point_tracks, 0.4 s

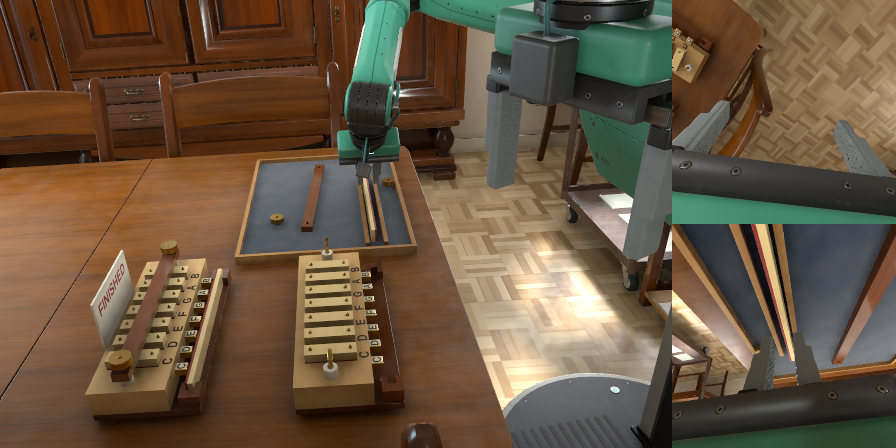R 63 -93 1180, 4 52 85, -100 7 0, 20. L 154 -17 404, 6 87 48, 48 40 -78, 110. Base. Camera 576, -6 -88 -48
0: (367.4, 136.9, 1.078)
1: (376.9, 175.2, 1.180)
2: (356.8, 176.6, 1.180)
10: (589.6, 13.6, 0.346)
11: (649.0, 238.9, 0.353)
12: (496.4, 167.3, 0.454)
base: (0.000, 0.000, 0.000)

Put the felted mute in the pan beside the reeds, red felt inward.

0: (368.7, 156.5, 1.096)
1: (377.6, 192.6, 1.198)
2: (357.8, 193.9, 1.198)
10: (588.8, 13.7, 0.346)
11: (648.3, 238.8, 0.353)
12: (495.9, 167.3, 0.455)
